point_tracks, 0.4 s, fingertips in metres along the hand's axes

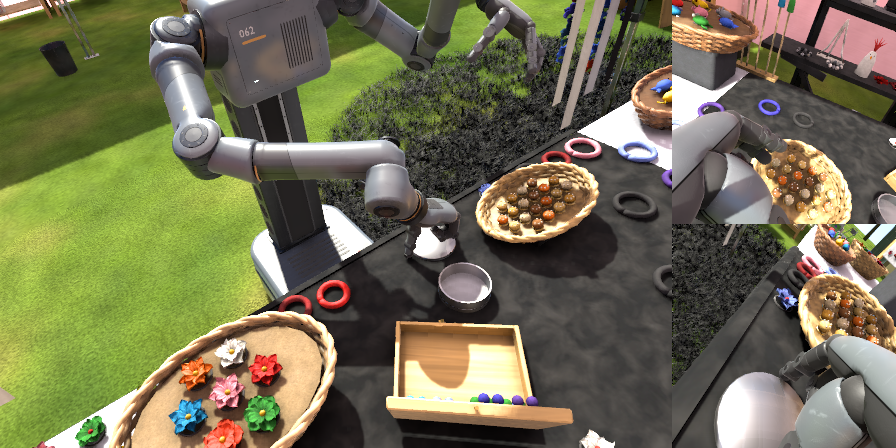R 201 32 868, 16 71 68, 88 -42 22, 69, tips 17 -13 122, 29 101 125, 6 43 75, -13 40 67. L 332 -322 837, -32 95 3, -92 -31 24, 96, tips 17 13 122, 29 -106 124, 6 -107 125, -18 -107 121. Camera 662, -14 -72 -68
0: (431.7, 194.6, 0.786)
1: (414.2, 247.7, 0.858)
2: (449.6, 229.4, 0.878)
3 thumb: (0.017, -0.013, 0.122)
4 index: (0.029, 0.101, 0.125)
5 middle: (0.006, 0.043, 0.075)
6 ring: (-0.013, 0.040, 0.067)
10: (520.8, 4.2, 0.834)
11: (472.1, 55.6, 0.851)
12: (531.0, 68.4, 0.823)
13 thumb: (0.017, 0.013, 0.122)
14 index: (0.029, -0.106, 0.124)
15 middle: (0.006, -0.107, 0.125)
16 ring: (-0.018, -0.107, 0.121)

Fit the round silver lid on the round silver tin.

0: (431.9, 199.0, 0.794)
1: (414.3, 251.2, 0.866)
2: (449.6, 233.1, 0.886)
3 thumb: (0.017, -0.012, 0.122)
4 index: (0.029, 0.106, 0.123)
5 middle: (0.006, 0.044, 0.075)
6 ring: (-0.013, 0.040, 0.066)
10: (521.1, 4.3, 0.834)
11: (472.4, 55.7, 0.852)
12: (531.3, 68.5, 0.823)
